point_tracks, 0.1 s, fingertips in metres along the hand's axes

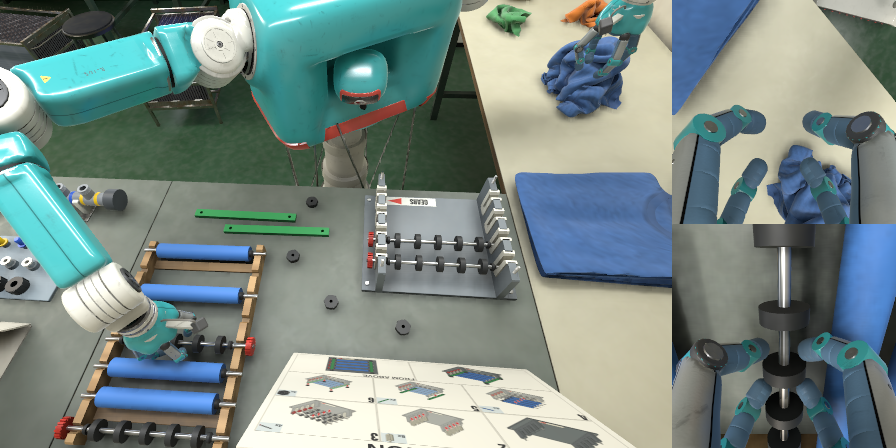R -297 216 619, 3 56 83, -75 56 -36, 33, tips 0 -24 123, 23 0 123, 0 23 123, -23 0 123. L 548 -336 713, 3 57 82, -99 -6 8, 42, tips 0 27 123, 27 0 123, 0 -28 123, -27 0 123. Base. Camera 1417, -3 -56 -83
0: (140.5, 318.9, 0.520)
1: (186.7, 330.5, 0.629)
2: (160.2, 350.4, 0.610)
3 thumb: (0.000, -0.024, 0.123)
4 index: (0.023, 0.000, 0.123)
5 middle: (0.000, 0.023, 0.123)
6 ring: (-0.023, 0.000, 0.123)
10: (632.9, 1.2, 0.614)
11: (578.3, 63.9, 0.715)
12: (609.0, 64.5, 0.710)
13 thumb: (0.000, 0.027, 0.123)
14 index: (0.027, 0.000, 0.123)
15 middle: (0.000, -0.028, 0.123)
16 ring: (-0.027, 0.000, 0.123)
base: (0.000, 0.000, 0.000)

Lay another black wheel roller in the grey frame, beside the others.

0: (140.4, 318.9, 0.520)
1: (185.0, 331.7, 0.627)
2: (161.8, 349.0, 0.611)
3 thumb: (0.000, -0.019, 0.123)
4 index: (0.018, 0.000, 0.123)
5 middle: (0.000, 0.017, 0.123)
6 ring: (-0.019, 0.000, 0.123)
10: (632.9, 1.3, 0.614)
11: (578.3, 63.9, 0.715)
12: (609.1, 64.6, 0.710)
15 middle: (0.000, -0.027, 0.122)
